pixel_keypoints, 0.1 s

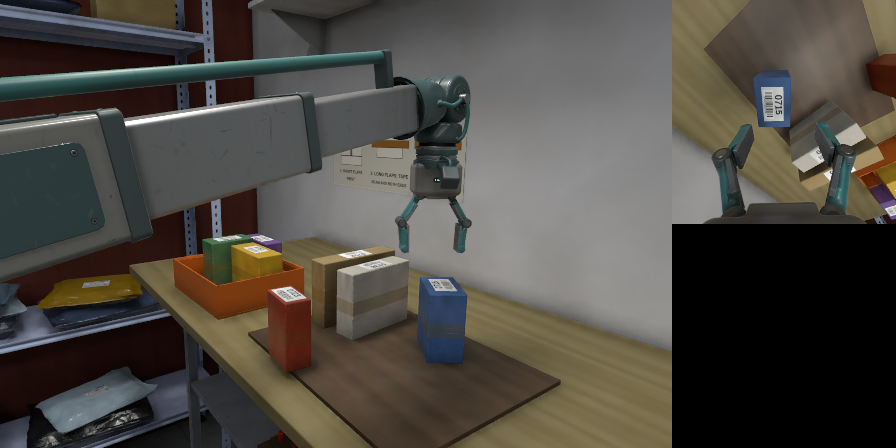R 154 36 716, -1 98 20, -100 0 -3, 76. Base. Camera 1203, 1 -98 -19

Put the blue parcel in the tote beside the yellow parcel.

R610442488635554486575554490 B500500500
